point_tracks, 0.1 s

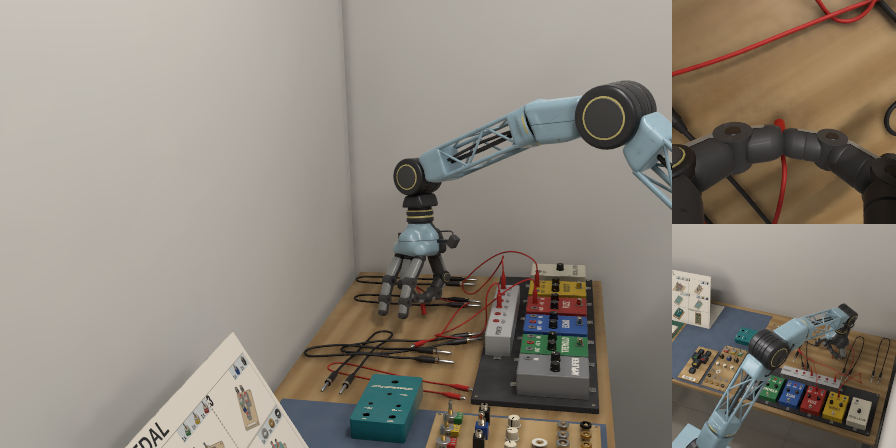R 194 171 1882, 5 100 8, -76 9 -64, 0, tips 0 -11 158, 30 94 176, 0 7 159, -30 95 176. Base. Camera 722, -5 -96 -27
0: (420.5, 246.7, 1.872)
1: (426.1, 300.0, 1.889)
2: (419.8, 301.4, 1.876)
3: (0.000, -0.011, 0.158)
4: (0.030, 0.094, 0.176)
5: (0.000, 0.007, 0.159)
6: (-0.030, 0.095, 0.176)
base: (0.000, 0.000, 0.000)

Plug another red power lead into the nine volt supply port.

0: (415.8, 252.6, 1.888)
1: (420.3, 305.3, 1.907)
2: (414.0, 306.7, 1.894)
3: (0.000, -0.006, 0.155)
4: (0.030, 0.095, 0.176)
5: (0.000, 0.001, 0.156)
